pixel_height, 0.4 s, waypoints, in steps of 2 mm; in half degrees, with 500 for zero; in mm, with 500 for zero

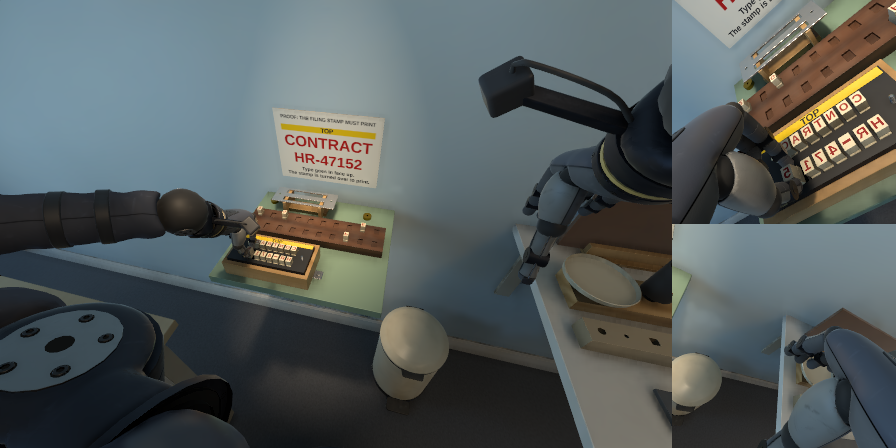R 227 225 217, 0 100 0, 52 0 85, 96, tips 15 -12 123, 21 106 124, 4 106 125, -13 107 122, -28 104 102. L -203 475 420, 0 100 -1, -22 -1 -97, 3, tips 15 -33 125, 16 -59 126, 7 -44 67, -9 -41 60, -21 -40 54. Camera 1353, 0 69 73, 100 0 0

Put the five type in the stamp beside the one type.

R531236564 L249249436500497500497t501493498i501506497m500500500r500500500l500500500
